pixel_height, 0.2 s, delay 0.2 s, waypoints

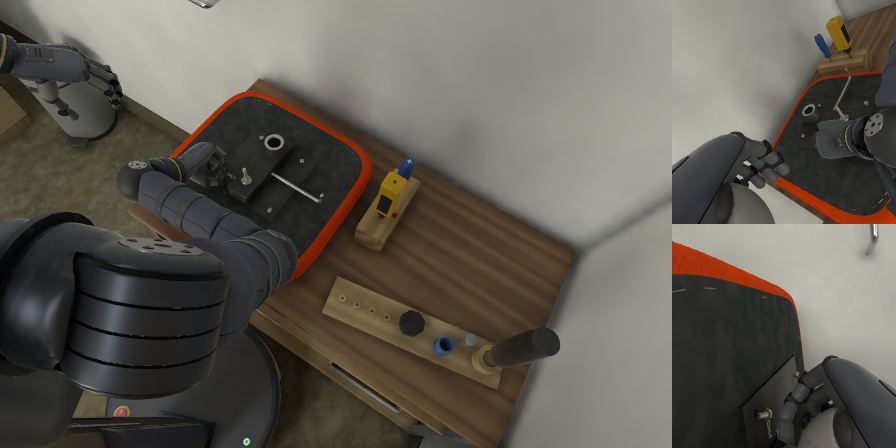R -203 814 503, 65 76 3, 8 -11 99, 0, tips 17 41 106, 19 53 107, 7 44 68, -10 41 60, -22 41 55. L -403 602 505, 10 99 4, -92 10 -37, 61, tips 15 -9 125, 21 -85 126, 4 -85 125, -12 -86 122, -27 -88 109. Base. Camera 902, 5 90 43, 100 -6 0

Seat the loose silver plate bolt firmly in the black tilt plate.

R227176085504526513500t500501499i500499499m500500500r500500499l500499500 L093106300499499500500t500500500i500499500m500500500r500500500l500499500 B500500500
